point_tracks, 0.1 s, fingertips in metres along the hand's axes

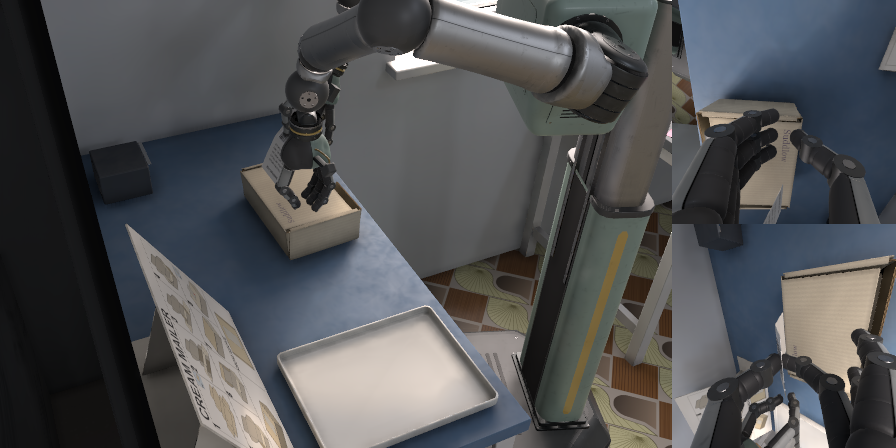R -88 -189 1542, -50 80 32, 73 20 66, 0, tips 0 -10 143, 23 78 145, 0 1 144, -23 80 145. L -63 -48 1453, -5 79 61, -88 24 -40, 13, tips 0 16 145, 23 -14 147, 0 -14 147, -23 -14 147. Base. Camera 1820, 1 -78 -62
0: (321.0, 79.9, 1.504)
1: (288.1, 129.2, 1.536)
2: (295.5, 131.9, 1.549)
3 thumb: (0.000, -0.010, 0.143)
4 index: (0.023, 0.078, 0.145)
5 middle: (0.000, 0.001, 0.144)
6 ring: (-0.023, 0.080, 0.145)
10: (304.3, 144.8, 1.380)
11: (294.9, 200.0, 1.447)
12: (310.1, 196.1, 1.460)
13 thumb: (0.000, 0.016, 0.145)
14 index: (0.023, -0.014, 0.147)
15 middle: (0.000, -0.014, 0.147)
16 ring: (-0.023, -0.014, 0.147)
base: (0.000, 0.000, 0.000)

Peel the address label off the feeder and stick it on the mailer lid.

0: (320.3, 80.2, 1.505)
1: (287.7, 129.6, 1.537)
2: (295.2, 132.2, 1.550)
3 thumb: (0.000, 0.016, 0.127)
4 index: (0.023, 0.079, 0.145)
5 middle: (0.000, -0.034, 0.116)
6 ring: (-0.023, 0.079, 0.145)
10: (304.0, 144.9, 1.381)
11: (294.6, 200.1, 1.447)
12: (309.9, 196.2, 1.461)
14 index: (0.023, -0.015, 0.147)
15 middle: (0.000, -0.015, 0.147)
16 ring: (-0.023, -0.014, 0.146)
